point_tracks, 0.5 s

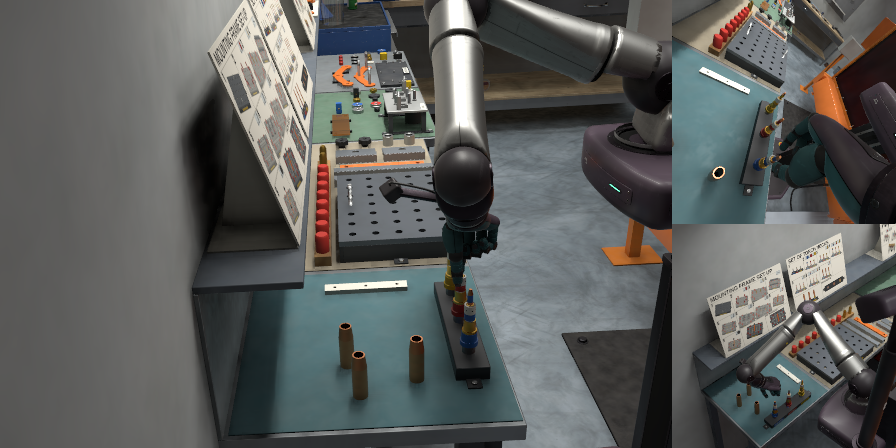R 192 74 1101, 6 90 44, 28 -44 86, 10, tips 15 29 125, 15 65 125, 6 44 74, -10 40 66, -21 39 60. Base. Camera 753, -6 -89 -45
0: (459.8, 200.1, 1.049)
1: (457.0, 275.1, 1.088)
2: (459.5, 265.5, 1.114)
3: (0.015, 0.029, 0.125)
4: (0.015, 0.065, 0.125)
5: (0.006, 0.044, 0.074)
6: (-0.010, 0.040, 0.066)
7: (-0.021, 0.039, 0.060)
base: (0.000, 0.000, 0.000)

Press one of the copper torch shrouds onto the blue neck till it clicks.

0: (453.8, 198.0, 1.042)
1: (457.9, 272.8, 1.083)
2: (446.9, 264.3, 1.108)
6: (-0.010, 0.041, 0.065)
7: (-0.021, 0.040, 0.059)
